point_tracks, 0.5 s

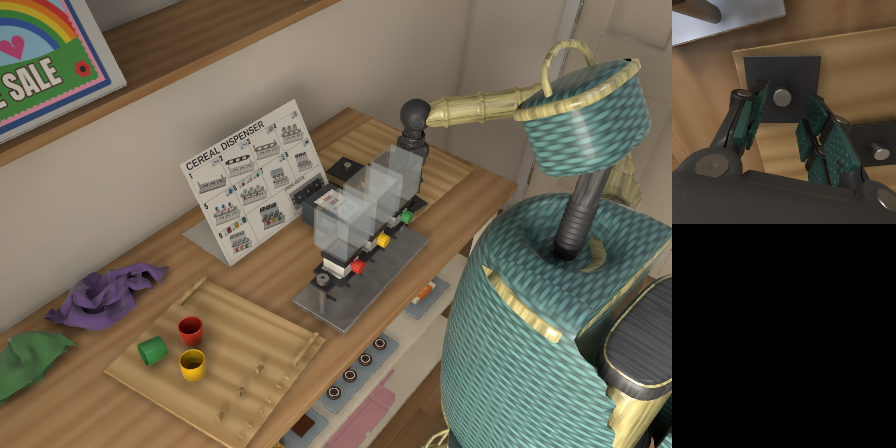R 204 -116 1834, -3 74 67, -41 -62 67, 42. Base. Camera 1229, 3 -74 -67
0: (410.5, 148.6, 1.753)
1: (411.1, 189.1, 1.813)
2: (400.6, 176.6, 1.854)
base: (0.000, 0.000, 0.000)

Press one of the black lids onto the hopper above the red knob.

0: (410.0, 155.0, 1.765)
1: (410.4, 194.9, 1.825)
2: (400.1, 182.3, 1.866)
